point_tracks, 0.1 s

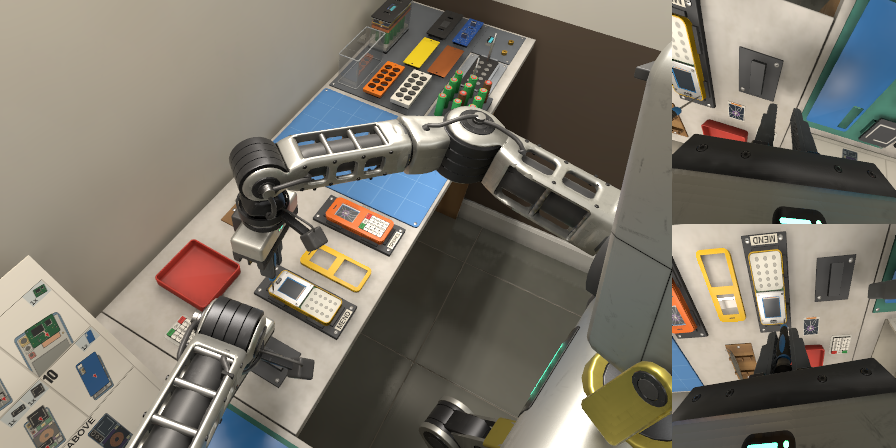R -100 61 774, -3 61 79, -37 73 -58, 16. L -139 208 716, -13 45 88, -47 75 -46, 20. Base. Camera 759, 3 -61 -79
0: (263.7, 213.9, 0.679)
1: (275.2, 253.9, 0.784)
2: (264.8, 271.8, 0.763)
10: (234.2, 349.1, 0.611)
11: (229.7, 381.3, 0.707)
12: (245.7, 356.2, 0.726)
base: (0.000, 0.000, 0.000)

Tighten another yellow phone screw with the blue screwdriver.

0: (263.3, 217.3, 0.684)
1: (275.0, 262.1, 0.783)
2: (264.2, 268.6, 0.775)
10: (233.7, 348.7, 0.611)
11: (229.3, 381.0, 0.707)
12: (245.3, 355.9, 0.726)
